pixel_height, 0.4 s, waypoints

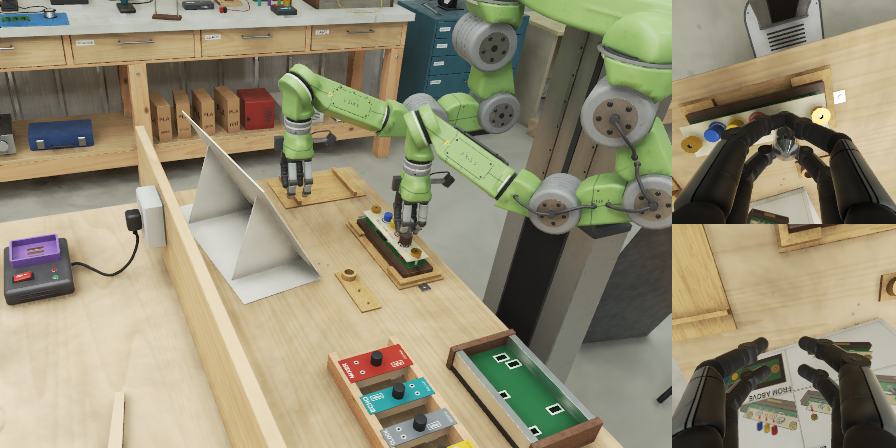R -40 712 1245, 0 100 0, 28 0 -96, 33, tips 18 -24 146, 18 24 147, -18 24 147, -18 -24 147. L 224 742 1145, 1 100 0, 16 -1 -99, 0, tips 19 6 145, 18 -4 146, -18 -3 146, -18 7 146. Base. Camera 837, 4 54 84, 100 -8 0

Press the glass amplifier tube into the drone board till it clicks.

R294186126500500500499t500500500i500500501m500500500r500501500 L406229090500500500500t499470478i500543463m500542463r500458465 B500500500
